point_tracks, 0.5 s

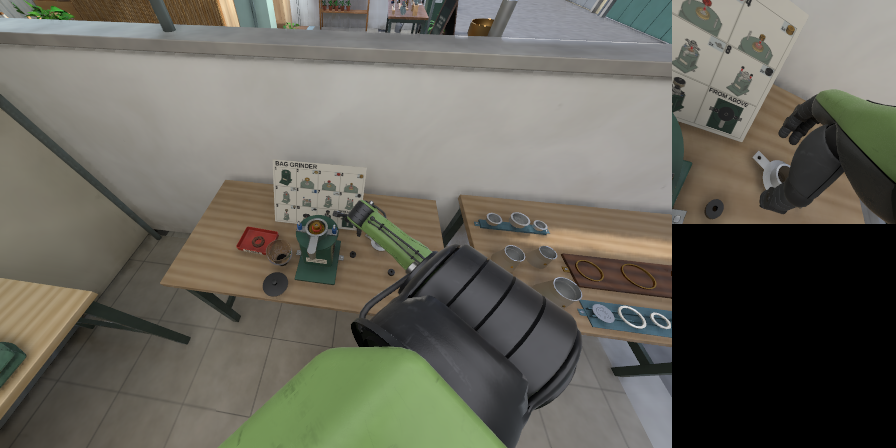R 104 7 870, 1 59 80, 38 -74 55, 66, tips 15 7 125, 24 87 126, 7 87 126, -10 40 66. Base. Head -40 53. Camera 893, 0 -60 -80
0: (364.7, 204.2, 0.773)
1: (358.1, 233.2, 0.846)
2: (365.1, 216.6, 0.893)
3: (0.015, 0.007, 0.125)
4: (0.024, 0.087, 0.126)
5: (0.007, 0.087, 0.126)
6: (-0.010, 0.040, 0.066)
base: (0.000, 0.000, 0.000)
head: (-0.699, 0.929)

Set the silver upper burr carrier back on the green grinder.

0: (383.4, 213.1, 0.856)
1: (374.9, 238.4, 0.930)
2: (382.9, 223.9, 0.974)
4: (0.024, 0.088, 0.126)
head: (-0.696, 0.929)
